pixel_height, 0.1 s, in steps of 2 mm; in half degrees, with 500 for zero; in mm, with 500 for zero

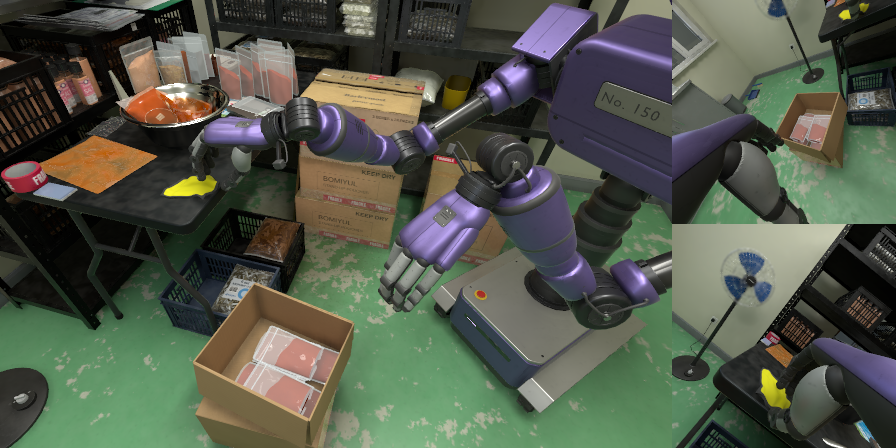R -335 611 850, -42 90 9, -89 -43 17, 43, tips 27 48 217, 37 117 220, 7 116 219, -22 118 213, -48 121 191. L 230 677 565, 10 99 6, 86 -12 50, 168, tips 26 19 216, 37 -182 218, 7 -183 219, -22 -184 213, -49 -181 180. Camera 1402, 2 68 74, 100 -3 0

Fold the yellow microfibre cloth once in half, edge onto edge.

R212187382501496508499t500500500r500499500l500500500 L418271363
